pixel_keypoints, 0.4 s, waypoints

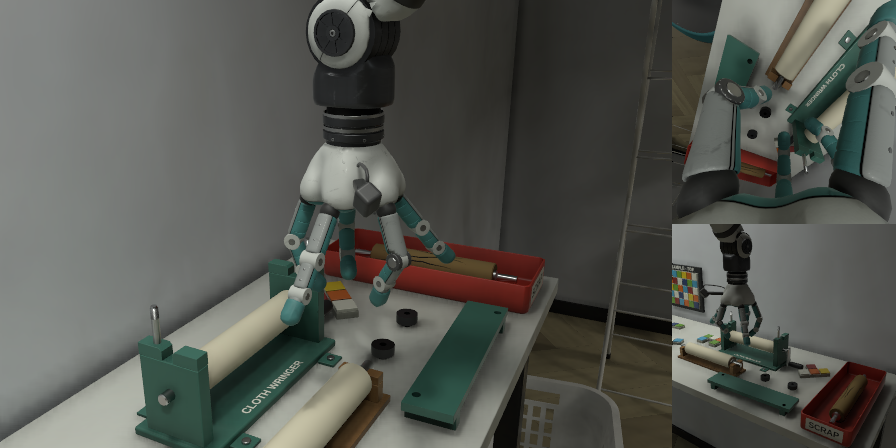R 18 60 670, 1 95 32, -66 -24 71, 57, tips 0 -36 147, 109 -35 132, 21 30 147, -22 30 146, -109 -35 132. Camera 409, 0 -95 -32

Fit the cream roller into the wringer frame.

R465521339506722360433693337i504499496m500500500r500500500l498499498
